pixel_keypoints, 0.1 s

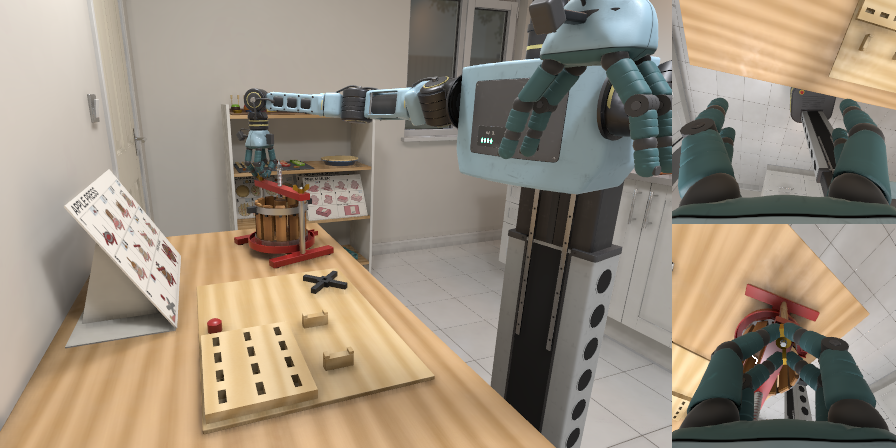R -235 -159 1295, 0 96 28, 53 -24 81, 0, tips 18 -9 130, 19 5 130, -19 8 130, -19 -6 130. L 233 -70 395, 0 96 28, -51 -24 82, 112, tips 19 66 131, 19 -66 131, -19 -66 131, -19 66 131. Base. Camera 1212, 0 -96 -28

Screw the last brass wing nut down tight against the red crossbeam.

R423365500423424500427422500t500499500i500502500m500501500r500498500 L763184500 B500500500
